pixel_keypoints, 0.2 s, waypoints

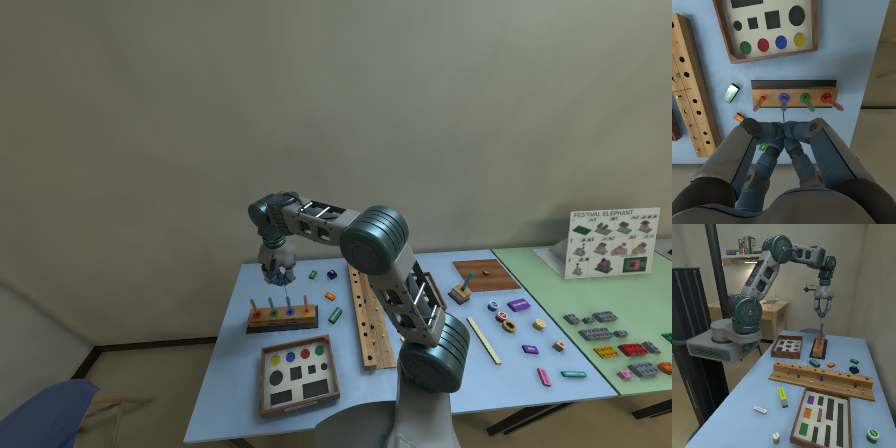R -168 175 711, 0 79 61, -76 -40 51, 0, tips 0 -8 157, 10 0 159, 0 8 158, -7 0 158. Base. Camera 1569, 0 -79 -61

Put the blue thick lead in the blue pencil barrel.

R441546514t501504498i489501494m502493496r506501497 B500500500
